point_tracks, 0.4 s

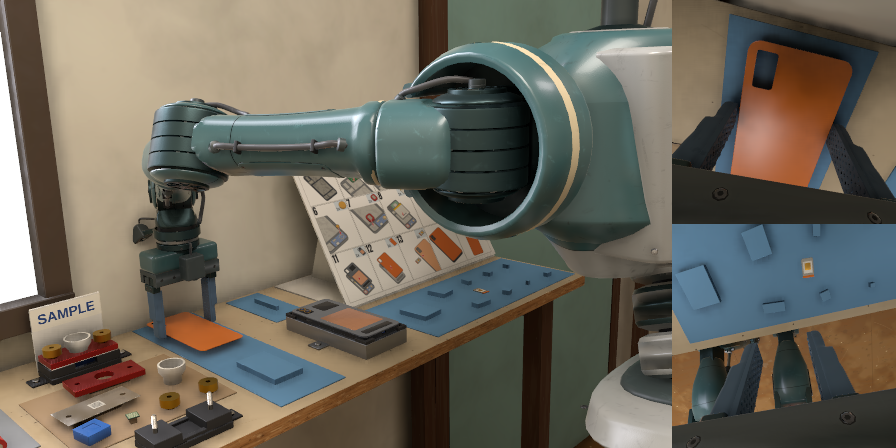R 244 -6 1165, 4 97 23, 72 -19 66, 40. L -233 151 1120, 4 97 23, 72 -19 66, 78. Base. Camera 415, -4 -97 -23
0: (486.7, 145.3, 1.137)
1: (475.4, 223.1, 1.145)
2: (497.1, 216.1, 1.184)
10: (177.4, 245.8, 1.092)
11: (211.0, 311.9, 1.153)
12: (156.2, 329.6, 1.087)
base: (0.000, 0.000, 0.000)

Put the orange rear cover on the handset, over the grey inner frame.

0: (486.7, 145.3, 1.137)
1: (475.3, 223.2, 1.145)
2: (497.1, 216.2, 1.185)
10: (177.4, 245.8, 1.092)
11: (209.9, 312.3, 1.151)
12: (157.4, 329.2, 1.089)
